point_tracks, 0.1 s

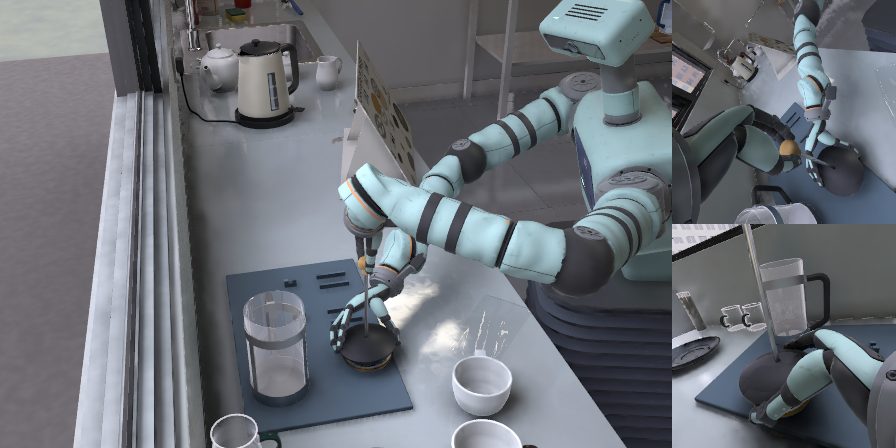R 54 209 1284, 10 90 -42, -98 3 -17, 81, tips 14 -13 101, 18 89 104, 4 90 105. L 51 60 1196, 2 85 52, 14 51 -85, 19, tips 12 -23 104, 21 -53 105, 6 -55 105. Base. Camera 889, -2 -85 -52
0: (357.8, 278.7, 1.335)
1: (394.0, 341.4, 1.293)
2: (337.3, 345.0, 1.276)
3: (0.014, -0.013, 0.101)
4: (0.018, 0.089, 0.104)
5: (0.004, 0.090, 0.105)
10: (366.4, 195.5, 1.133)
11: (368.7, 267.0, 1.180)
12: (364.4, 253.6, 1.212)
13: (0.012, -0.023, 0.104)
14: (0.021, -0.053, 0.105)
15: (0.006, -0.055, 0.105)
base: (0.000, 0.000, 0.000)

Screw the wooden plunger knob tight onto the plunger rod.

0: (358.0, 279.1, 1.335)
1: (392.6, 341.9, 1.293)
2: (339.4, 345.5, 1.277)
3: (0.012, -0.010, 0.102)
4: (0.016, 0.084, 0.105)
5: (0.005, 0.085, 0.106)
10: (366.5, 194.9, 1.133)
11: (367.9, 263.8, 1.186)
12: (365.2, 255.6, 1.206)
13: (0.013, -0.033, 0.101)
14: (0.020, -0.049, 0.104)
15: (0.005, -0.051, 0.103)
